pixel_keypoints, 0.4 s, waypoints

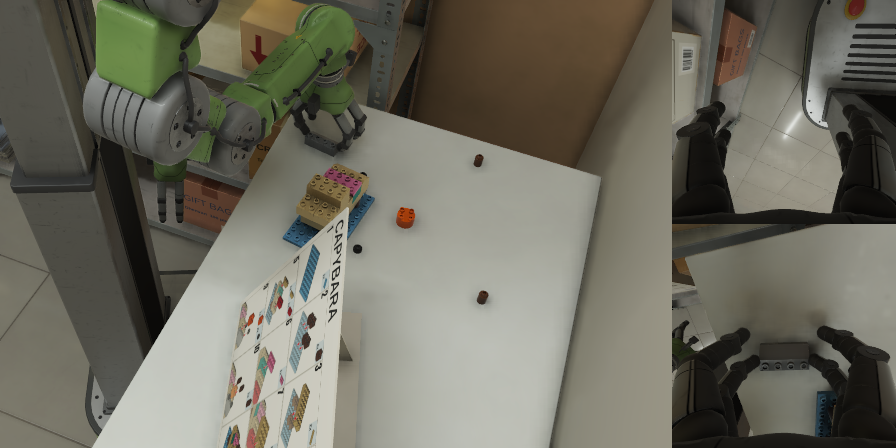R -15 -175 1387, 1 52 86, 87 42 -27, 74, tips 18 -45 146, 18 45 146, -18 37 147, -18 -37 147. L -368 -79 1668, -15 51 85, 7 86 -50, 126, tips 18 74 147, 18 -74 147, -18 -74 147, -18 74 147. Base. Camera 1815, 6 -61 -79

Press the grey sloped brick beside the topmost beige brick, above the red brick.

R490279485470330487515363484t500499500i500500500m500485497r500515497 L335400500336488500338407500 B500500500
